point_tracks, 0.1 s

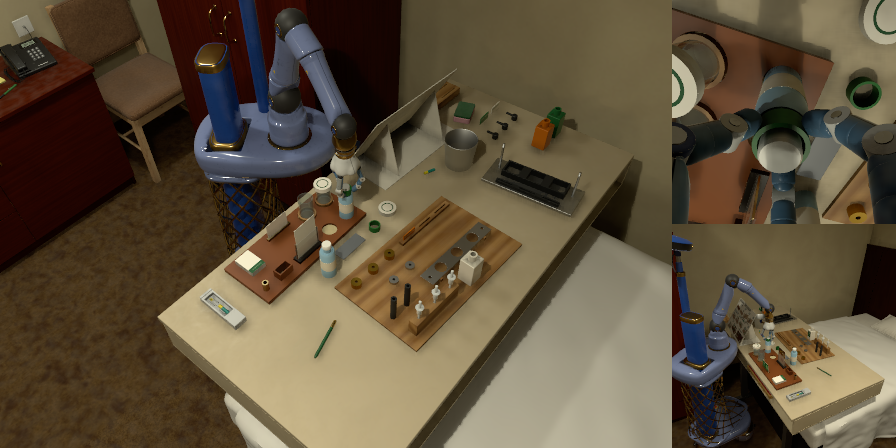R 33 -112 1890, 4 67 74, 59 58 -56, 33, tips 0 -26 146, 20 11 146, -22 12 146. Base. Camera 2332, -5 -67 -74
0: (344.1, 159.7, 1.801)
1: (340.2, 183.3, 1.905)
2: (350.3, 192.4, 1.875)
3: (0.000, -0.026, 0.146)
4: (0.020, 0.011, 0.146)
5: (-0.022, 0.012, 0.146)
base: (0.000, 0.000, 0.000)

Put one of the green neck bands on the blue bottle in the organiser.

0: (344.0, 159.7, 1.801)
1: (341.5, 184.6, 1.901)
2: (348.8, 191.2, 1.880)
3: (0.000, -0.019, 0.143)
4: (0.010, 0.006, 0.142)
5: (-0.012, 0.007, 0.142)
